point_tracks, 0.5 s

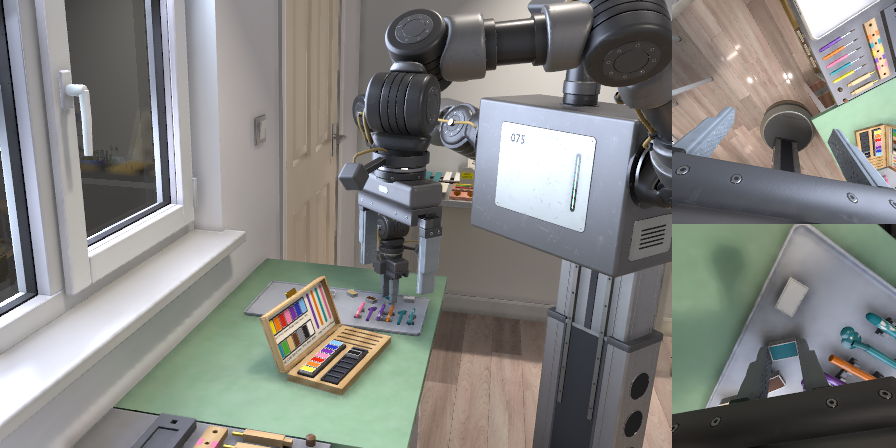R 149 203 1869, -2 96 29, 49 26 -83, 30. L 76 56 848, -2 96 29, -53 -25 81, 110. Base. Camera 756, 2 -96 -29
0: (389.9, 255.0, 1.834)
1: (383.3, 292.2, 1.890)
2: (393.1, 298.5, 1.848)
10: (398.9, 175.2, 0.814)
11: (365.7, 252.4, 0.901)
12: (427.4, 283.9, 0.796)
base: (0.000, 0.000, 0.000)

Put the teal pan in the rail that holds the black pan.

0: (388.3, 244.4, 1.802)
1: (381.7, 282.7, 1.856)
2: (391.6, 288.5, 1.818)
10: (398.9, 175.2, 0.813)
11: (365.6, 252.4, 0.901)
12: (427.3, 284.0, 0.796)
